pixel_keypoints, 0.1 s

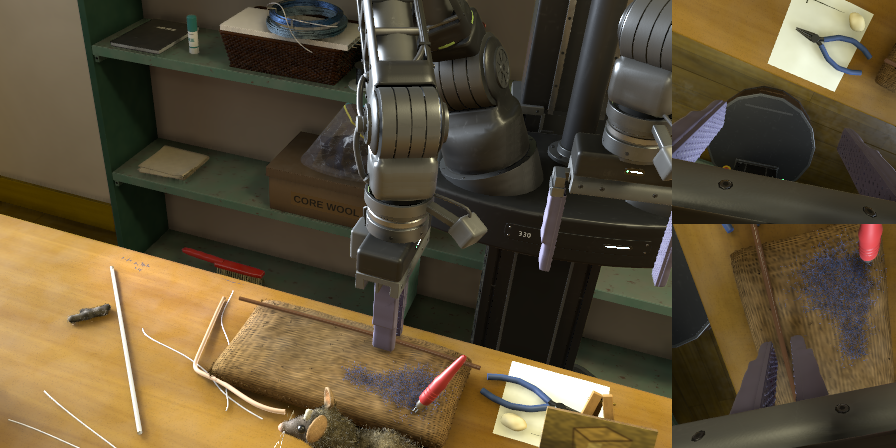R 59 122 852, -2 83 56, -38 51 -77, 16. L 292 44 820, -2 83 56, -98 -13 16, 110. Camera 1526, 3 -83 -56

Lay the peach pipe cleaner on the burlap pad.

R557519493555633493545663493 L790416500703546500825571500
